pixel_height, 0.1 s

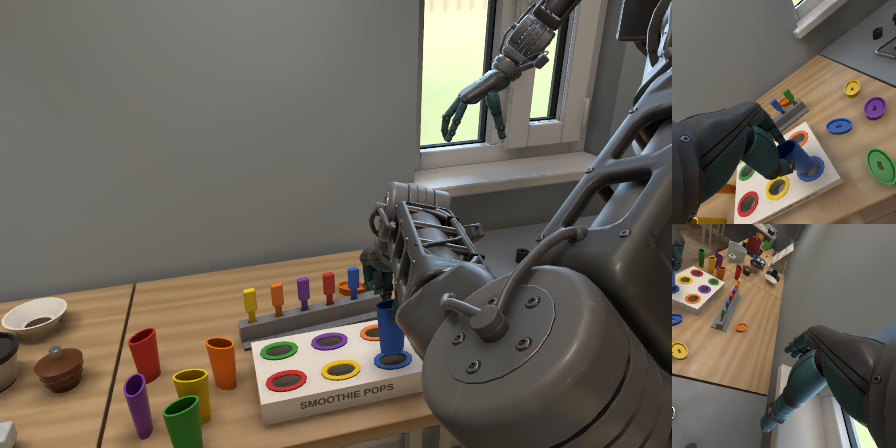R 297 275 1097, 0 100 0, -100 0 1, 96, tips 15 -12 123, 21 106 124, 4 106 125, -13 107 122. L 70 425 653, -1 100 1, 26 1 -97, 12, tips 15 -29 124, 15 -67 125, 6 -45 63, -10 -44 55. Base. Camera 568, -1 40 92, 100 4 0

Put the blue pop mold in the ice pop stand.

R474134293 L393308140500501499488t501489497i502511497m500500500r500500500 B500500500
